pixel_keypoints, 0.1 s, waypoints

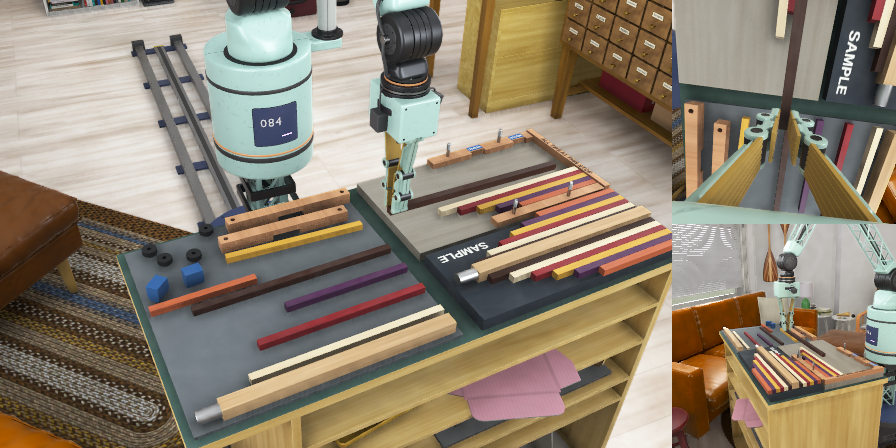R 120 -50 1381, -1 80 60, 43 54 -72, 14. Camera 927, 0 -79 -61

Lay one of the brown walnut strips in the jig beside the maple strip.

R572373514565444513572455516
